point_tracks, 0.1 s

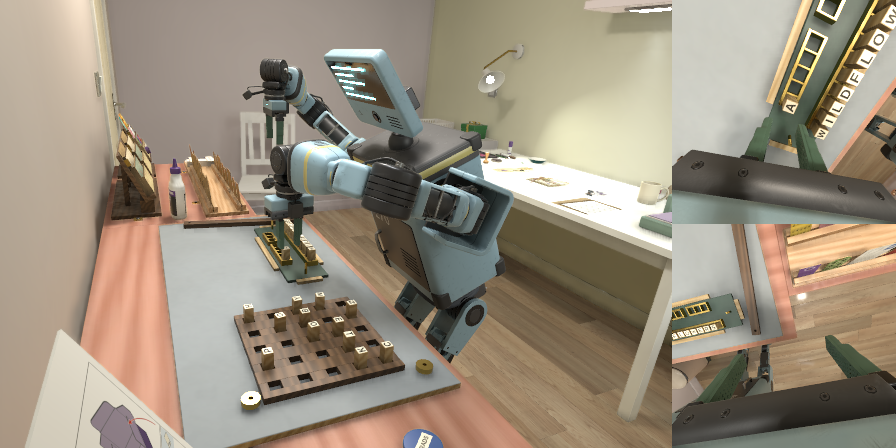R -202 -284 1471, -4 94 35, -39 -33 86, 110. L -117 44 1120, -4 94 35, 85 -15 50, 33. Base. Camera 1509, 4 -94 -35
0: (273.3, 98.7, 1.430)
1: (279.0, 140.0, 1.415)
2: (268.4, 133.3, 1.527)
10: (288.3, 194.7, 1.078)
11: (297.6, 239.0, 1.134)
12: (278.2, 242.6, 1.107)
base: (0.000, 0.000, 0.000)

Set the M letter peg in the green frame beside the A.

0: (273.3, 98.7, 1.430)
1: (279.0, 140.0, 1.415)
2: (268.3, 133.3, 1.527)
10: (291.4, 197.2, 1.058)
11: (298.7, 241.2, 1.118)
12: (282.7, 246.9, 1.080)
